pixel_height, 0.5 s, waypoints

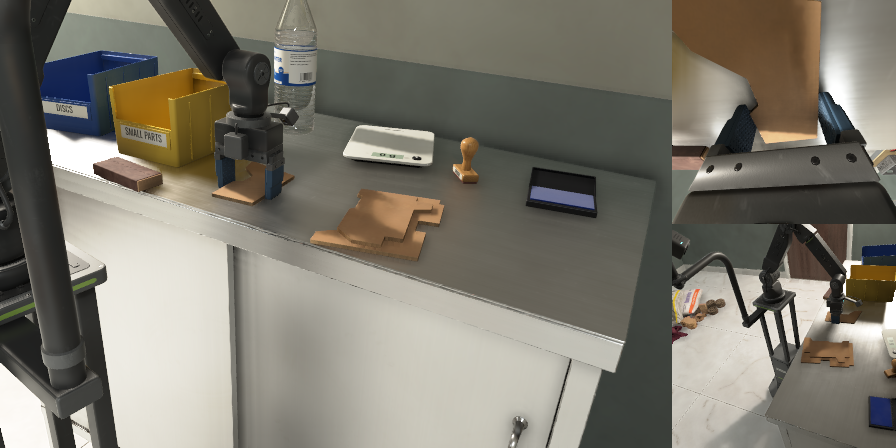R -123 362 903, 0 100 0, 91 0 -41, 78. Camera 374, 2 43 90, 100 -5 0

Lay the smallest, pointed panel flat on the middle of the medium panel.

R249176024500499500487
